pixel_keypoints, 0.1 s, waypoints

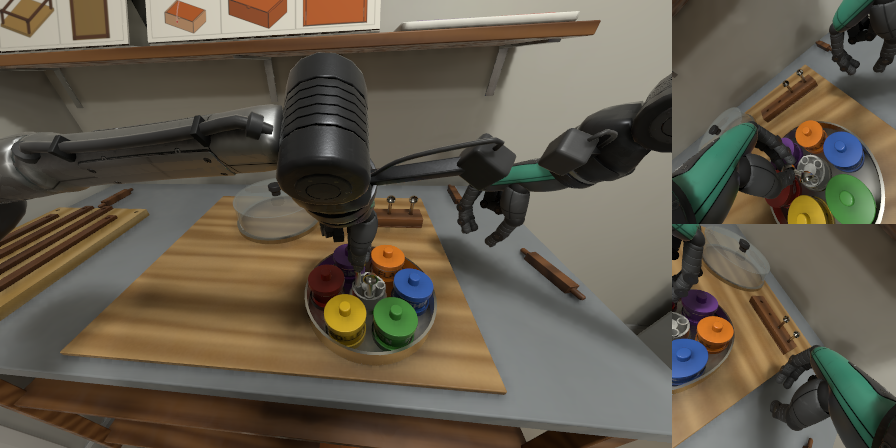R 237 12 367, 4 81 58, -39 -53 76, 23, tips 15 27 124, 23 66 125, 6 66 125, -10 40 66, -22 39 60. L 32 50 322, 7 82 56, -10 57 -82, 2, tips 15 -38 124, 24 -56 125, 6 -55 125, -10 -42 56, -22 -42 51. Base. Camera 328, -4 -82 -58

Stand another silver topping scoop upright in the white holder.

R657396542640509541622491528t500500500i500500500m500500500r500500500l500500500 L519443518520562520520549508t501490496i498507498m500504499r500500500l500500500 B500500500
